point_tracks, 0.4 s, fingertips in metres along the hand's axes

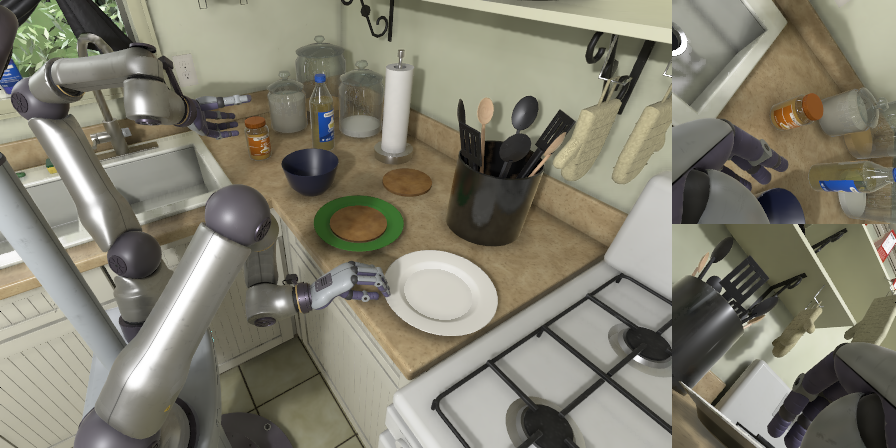R 92 145 819, 87 33 37, 48 -76 -45, 20, tips 16 33 137, 24 70 138, 6 70 138, -14 71 134. L -241 -279 907, 81 -25 53, 50 -16 -85, 106, tips 17 12 136, 28 -115 137, 5 -116 138, -18 -116 134. Camera 656, -2 -78 -62
0: (329.3, 273.4, 0.775)
1: (371.8, 294.3, 0.828)
2: (381.3, 282.2, 0.811)
3 thumb: (0.016, 0.033, 0.137)
4 index: (0.024, 0.070, 0.138)
5 middle: (0.006, 0.070, 0.138)
6 ring: (-0.014, 0.071, 0.134)
10: (187.1, 114.2, 0.844)
11: (244.6, 98.0, 0.854)
12: (230.4, 119.6, 0.961)
13 thumb: (0.017, 0.012, 0.136)
14 index: (0.028, -0.115, 0.137)
15 middle: (0.005, -0.116, 0.138)
16 ring: (-0.018, -0.116, 0.134)

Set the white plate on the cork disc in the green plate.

0: (329.4, 274.2, 0.776)
1: (371.9, 295.2, 0.830)
2: (381.4, 283.0, 0.812)
4 index: (0.024, 0.069, 0.138)
5 middle: (0.005, 0.070, 0.138)
